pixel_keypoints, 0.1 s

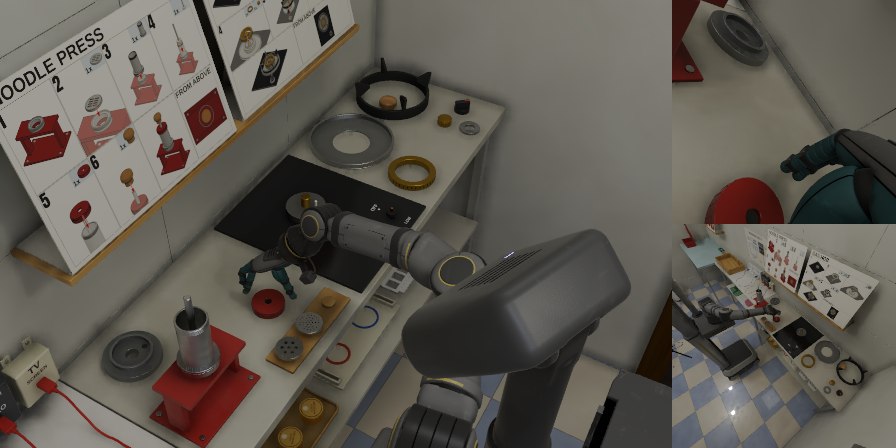R -131 130 1523, 0 73 68, -98 -14 14, 81, tips 13 -9 104, 18 84 106, 4 87 105. Base. Camera 1186, 0 -73 -69

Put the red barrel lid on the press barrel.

R429538505457608506407597505t500500500i500504499m500500500 B500500500
